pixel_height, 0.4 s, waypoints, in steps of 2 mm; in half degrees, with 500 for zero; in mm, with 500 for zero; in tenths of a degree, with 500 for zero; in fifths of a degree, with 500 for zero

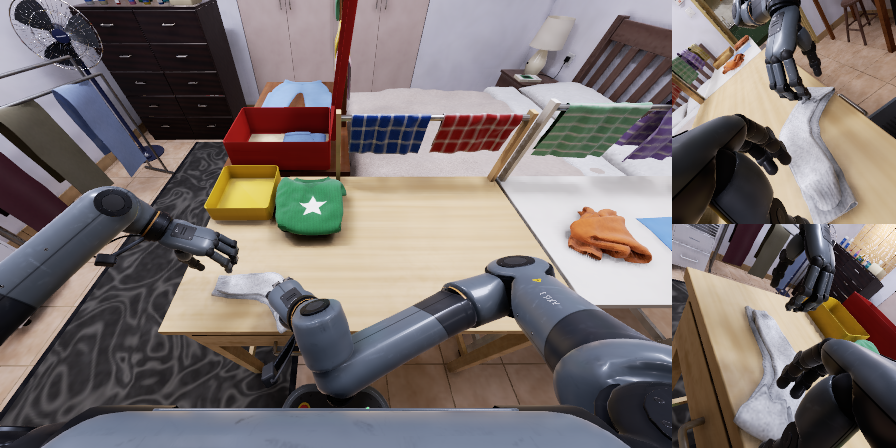R -108 524 177, -5 100 7, -62 -9 78, 55, tips 17 11 124, 27 83 125, 6 83 125, -16 83 121. L -295 495 282, 6 100 0, -100 6 -1, 56, tips 17 -10 124, 27 -82 124, 6 -83 125, -16 -83 121. Base. Head 0 50. Camera 1350, 0 77 64, 100 0 0

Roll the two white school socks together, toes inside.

R287315400496500496505t500498500i500503500m500503500r500502500 L214265428t500500500i500500500m500500500r500500500 B500500500
